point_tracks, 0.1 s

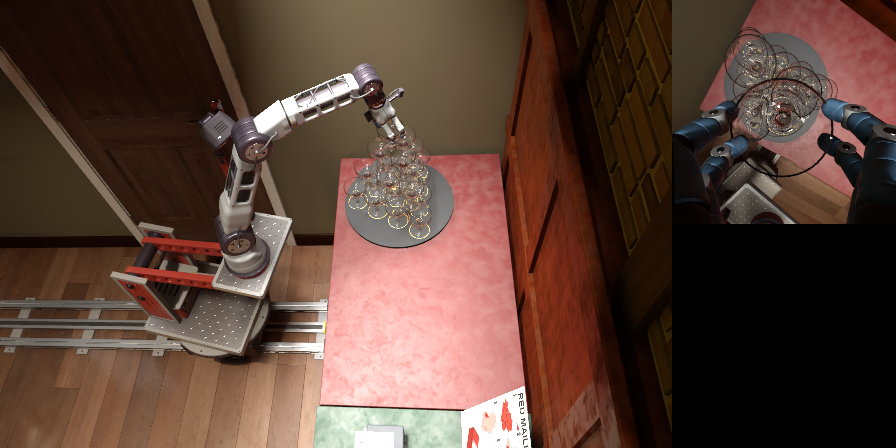R 177 -309 1862, 35 42 84, 49 68 -55, 74, tips 18 -48 147, 18 42 146, -18 41 146, -18 -44 147. Base. Camera 1852, -13 -55 -82
0: (378.7, 106.9, 1.762)
1: (381.4, 120.2, 1.888)
2: (396.9, 137.2, 1.837)
3: (0.018, -0.048, 0.147)
4: (0.018, 0.042, 0.146)
5: (-0.018, 0.041, 0.146)
6: (-0.018, -0.044, 0.147)
base: (0.000, 0.000, 0.000)

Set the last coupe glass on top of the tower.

0: (381.6, 99.1, 1.780)
1: (385.0, 113.7, 1.903)
2: (398.7, 127.5, 1.860)
3: (0.018, -0.039, 0.147)
4: (0.018, 0.026, 0.145)
5: (-0.018, 0.026, 0.145)
6: (-0.018, -0.026, 0.145)
